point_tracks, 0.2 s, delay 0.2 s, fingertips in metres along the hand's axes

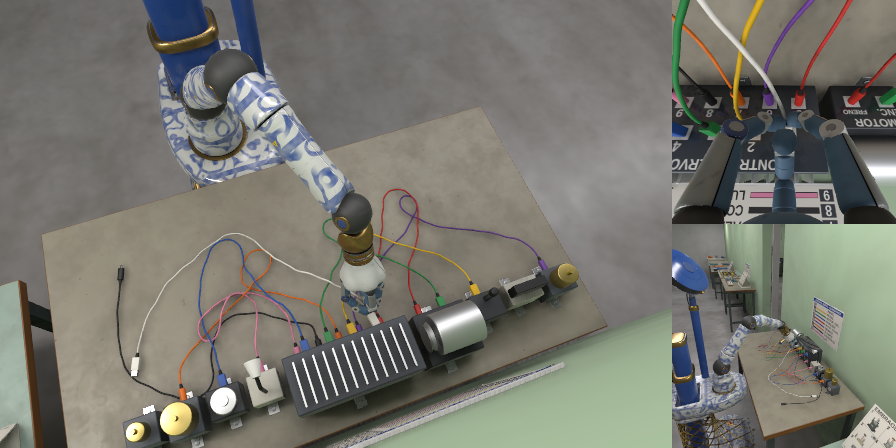R 69 183 1002, 16 81 57, 96 -1 -26, 10, tips 0 -6 141, 10 6 146, 18 -10 96. Base. Camera 1086, 2 -40 -92
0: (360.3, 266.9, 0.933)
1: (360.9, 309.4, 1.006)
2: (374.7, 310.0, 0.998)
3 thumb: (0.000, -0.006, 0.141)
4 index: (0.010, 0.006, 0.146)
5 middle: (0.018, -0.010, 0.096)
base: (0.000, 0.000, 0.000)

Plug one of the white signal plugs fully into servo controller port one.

0: (360.2, 267.6, 0.933)
1: (361.1, 310.2, 1.005)
2: (374.3, 310.8, 0.997)
3 thumb: (0.000, 0.006, 0.131)
4 index: (-0.009, -0.005, 0.134)
5 middle: (0.018, -0.010, 0.095)
base: (0.000, 0.000, -0.001)
